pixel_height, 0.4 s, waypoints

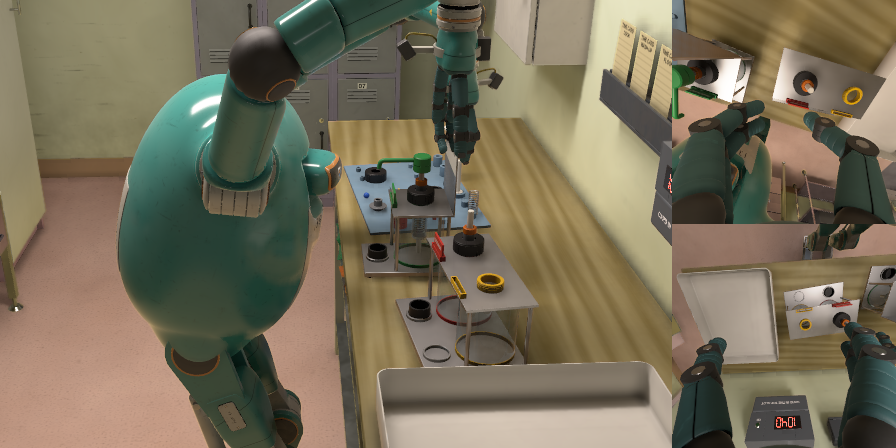R 167 419 1192, 0 100 0, -4 0 100, 126, tips 0 -75 146, 12 74 147, -12 74 147. L 212 546 1448, 1 100 -1, 35 -1 -94, 43, tips 0 31 146, 12 -29 147, -12 -29 147. Base. Camera 868, 0 43 90, 100 0 0

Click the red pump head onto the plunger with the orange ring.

R451128450 L433115350500502501501t500501500i500499500m500499500 B500500500
